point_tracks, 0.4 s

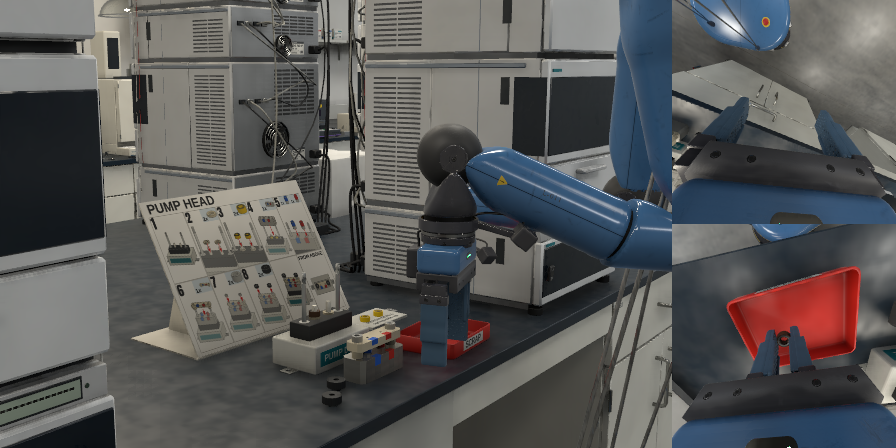R 209 173 1636, 0 98 18, -62 14 -77, 19. L 131 141 1050, 0 98 18, -36 17 -92, 94. Base. Camera 506, 0 -98 -18
0: (448.9, 252.7, 1.615)
1: (452.7, 313.4, 1.651)
2: (441.9, 318.0, 1.621)
10: (446.7, 242.6, 1.029)
11: (432.0, 355.4, 0.998)
12: (455.9, 327.8, 1.103)
base: (0.000, 0.000, 0.000)

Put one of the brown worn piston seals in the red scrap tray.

0: (449.5, 268.4, 1.620)
1: (454.7, 327.9, 1.660)
2: (441.1, 334.1, 1.623)
10: (446.6, 242.7, 1.029)
11: (431.9, 355.4, 0.998)
12: (455.8, 327.8, 1.103)
